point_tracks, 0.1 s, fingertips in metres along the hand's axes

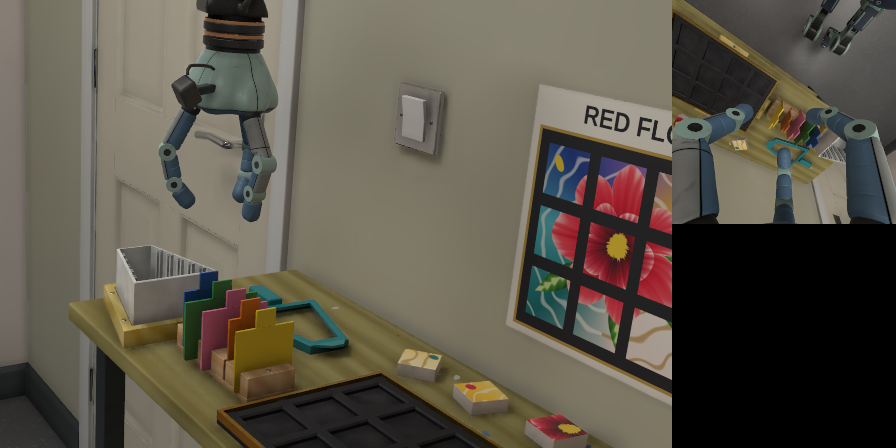R -114 -29 966, -9 96 27, -63 -26 73, 65, tips 0 -47 147, 32 19 147, -32 19 147. Camera 494, 8 -96 -27
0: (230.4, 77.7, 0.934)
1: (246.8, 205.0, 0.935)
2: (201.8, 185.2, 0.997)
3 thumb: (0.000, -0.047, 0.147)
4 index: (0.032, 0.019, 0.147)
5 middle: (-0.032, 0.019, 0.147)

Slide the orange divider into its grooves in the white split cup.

0: (240.4, 97.1, 0.969)
1: (250.2, 217.2, 0.978)
2: (218.1, 201.9, 1.025)
3 thumb: (0.000, -0.035, 0.147)
4 index: (0.021, 0.013, 0.147)
5 middle: (-0.021, 0.013, 0.147)
